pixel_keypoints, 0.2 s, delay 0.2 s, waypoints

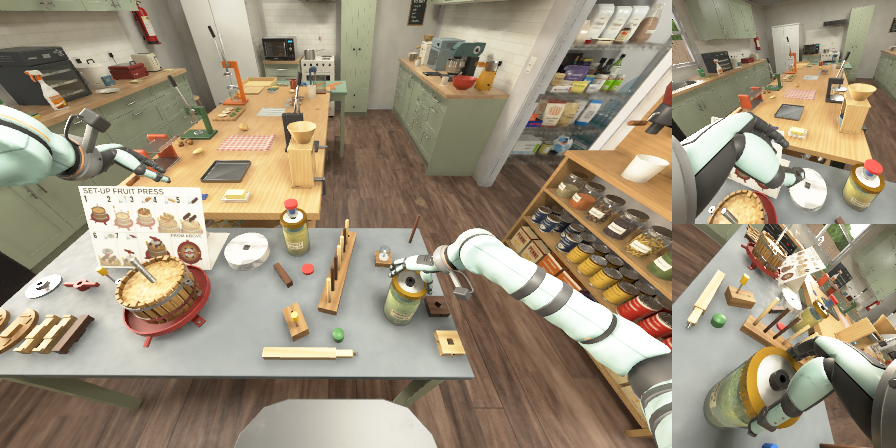R 197 154 595, 0 73 69, -85 -36 38, 81, tips 13 -12 103, 18 91 104, 3 89 105. L -355 -102 455, 49 27 83, 64 53 -55, 21, tips 13 -16 104, 13 -62 106, 5 -37 62. Base. Head 0 42. Camera 698, 0 -73 -69

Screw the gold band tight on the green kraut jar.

R584544506581609482564565526t500515503i499487504m500493501 L242372502328429506325419498t500500500i500500500m500500500 B500500500 E499500
